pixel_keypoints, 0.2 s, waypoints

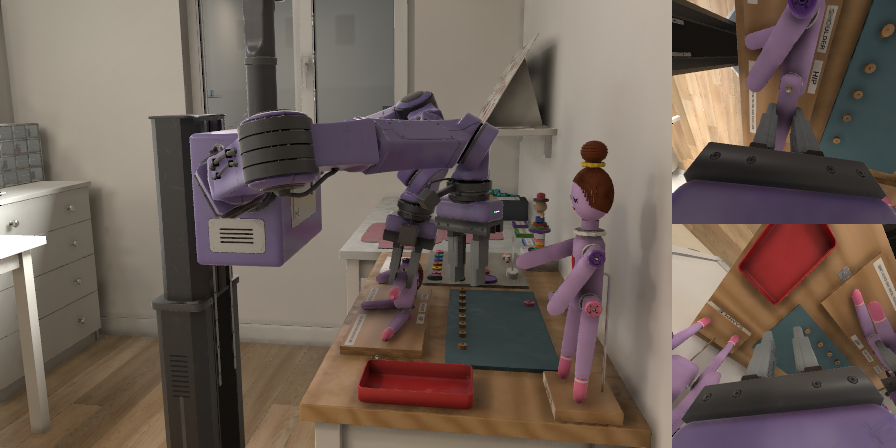R 209 82 999, 2 98 19, -72 -12 69, 27. L 126 105 1202, -16 96 24, 95 21 -21, 22. Base. Camera 438, -2 -98 -19

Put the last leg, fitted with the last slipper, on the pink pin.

L576491500578585499552575501 B500500500
